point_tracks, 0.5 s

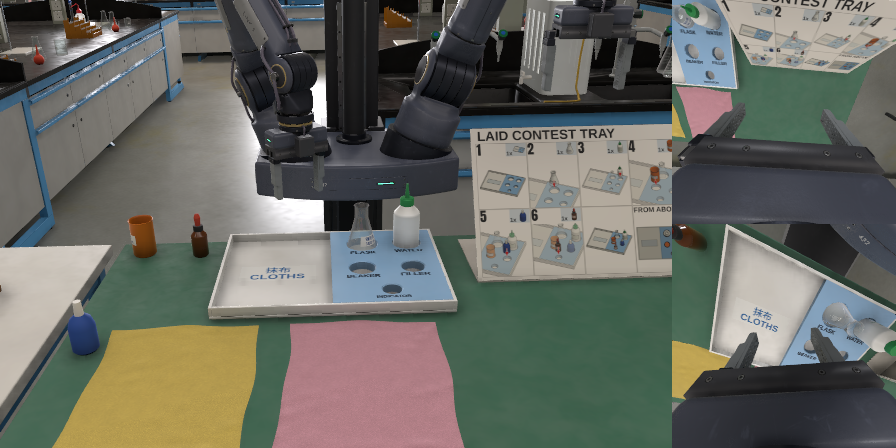R -73 -70 1229, 2 91 41, 87 -22 44, 76. L 410 -235 1043, 2 91 41, 100 -2 1, 110. Base. Camera 1404, -2 -91 -41
0: (294.9, 127.6, 1.180)
1: (275.4, 192.2, 1.207)
2: (319.3, 182.8, 1.250)
10: (593.0, 5.2, 0.994)
11: (621.0, 80.5, 1.044)
12: (543.1, 82.1, 1.042)
base: (0.000, 0.000, 0.000)

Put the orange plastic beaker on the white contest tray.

0: (229.9, 136.7, 1.192)
1: (210.3, 198.8, 1.226)
2: (258.4, 192.5, 1.254)
10: (592.8, 5.1, 0.994)
11: (620.9, 80.4, 1.044)
12: (543.0, 82.1, 1.042)
